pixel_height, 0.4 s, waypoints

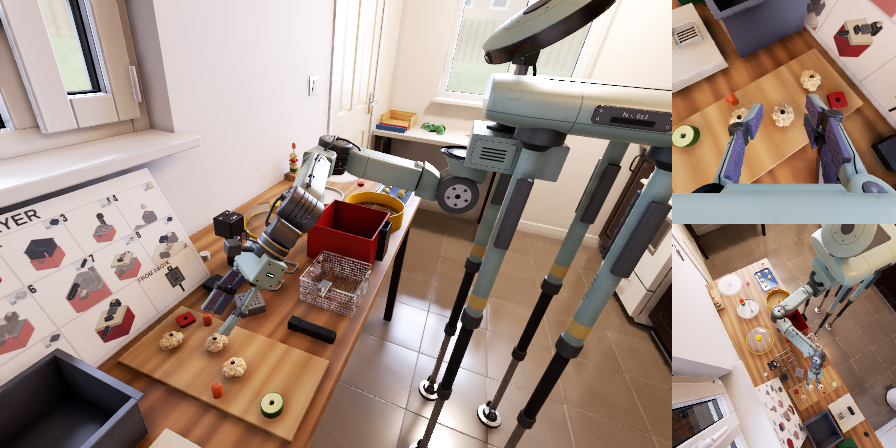R -182 457 454, -54 74 -39, -58 0 81, 54. Base. Camera 546, 3 48 88, 100 -7 0

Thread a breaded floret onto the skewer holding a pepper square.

R220315088500500500500 B500500500
